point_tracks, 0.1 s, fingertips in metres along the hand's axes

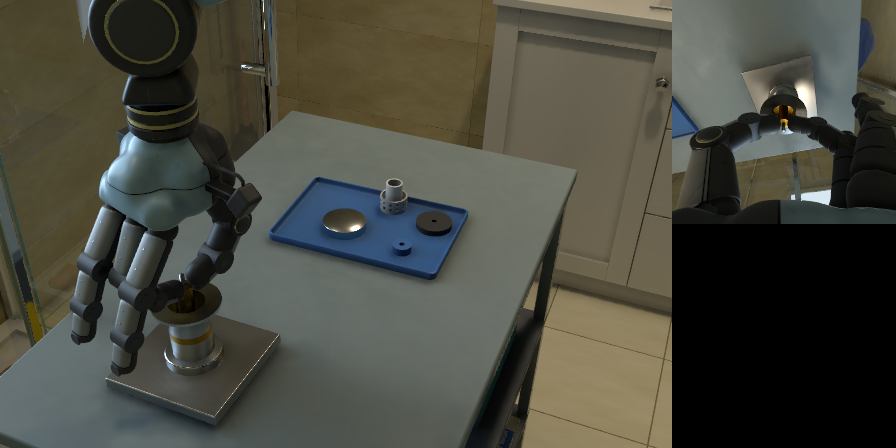R -144 62 806, 0 82 57, -66 43 -61, 8, tips 0 -16 158, 30 97 176, 0 14 161, -30 97 176. Camera 1462, 0 -82 -57
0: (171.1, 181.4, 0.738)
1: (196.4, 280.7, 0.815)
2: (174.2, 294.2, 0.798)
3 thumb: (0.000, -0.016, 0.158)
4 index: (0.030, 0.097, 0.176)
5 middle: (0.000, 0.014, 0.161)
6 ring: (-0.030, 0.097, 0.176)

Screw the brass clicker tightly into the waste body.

0: (169.0, 179.4, 0.744)
1: (193.5, 282.5, 0.815)
2: (173.3, 287.6, 0.809)
3 thumb: (0.000, -0.001, 0.148)
4 index: (0.030, 0.094, 0.176)
5 middle: (0.000, -0.014, 0.141)
6 ring: (-0.030, 0.094, 0.176)
